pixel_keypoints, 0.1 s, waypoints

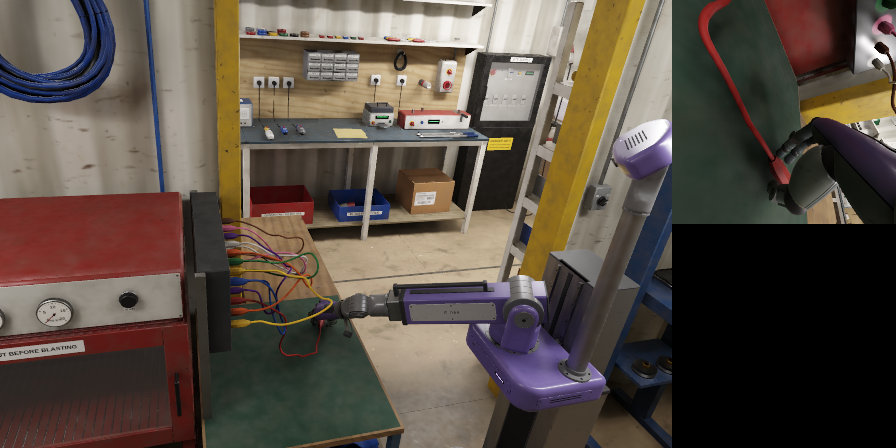R -54 360 1815, -10 52 85, -97 -24 3, 31, tips 14 25 122, 23 71 123, 6 71 123, -8 31 78, -19 32 70. Base. Camera 1157, 8 -89 -45

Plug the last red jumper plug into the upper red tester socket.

R487629500490649500479645500t502504500i500495500m500495500r500500500l501501500 B500500500
